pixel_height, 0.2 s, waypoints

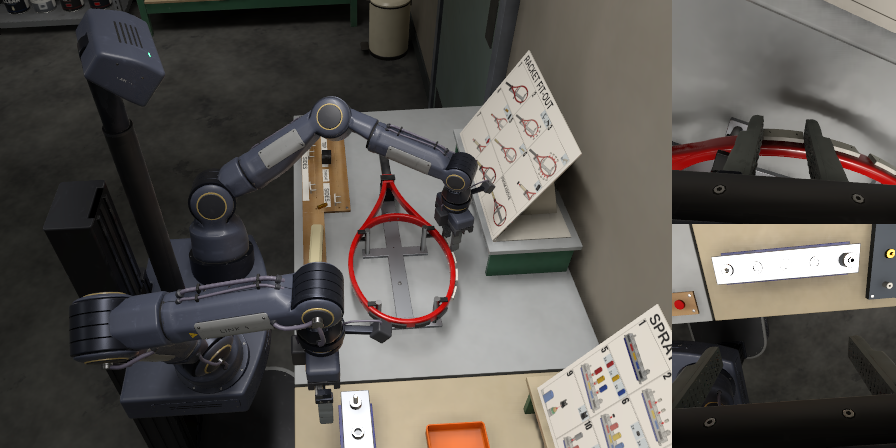R -43 886 512, 0 100 0, 5 0 -100, 110. L 252 1152 1057, 1 100 0, 32 0 -95, 35. Base. Camera 1231, -2 72 70, 100 3 0

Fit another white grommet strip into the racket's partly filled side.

R324381345500500500500 L448239078500500500490 B500500500
